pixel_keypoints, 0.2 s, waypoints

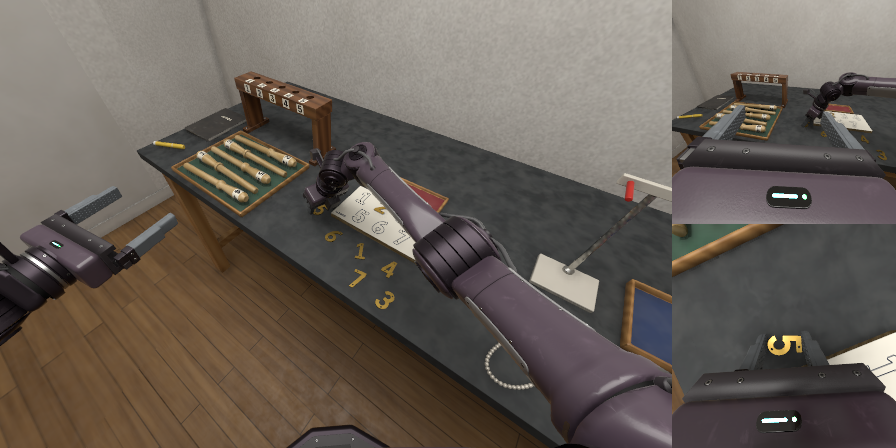R -49 -53 828, -24 35 91, 83 -42 37, 49. L -310 -24 442, 42 -63 66, 90 37 -23, 110. Camera 597, 0 -67 -75

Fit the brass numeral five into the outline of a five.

R491444502474479504491467500 L222557502335499502274454501
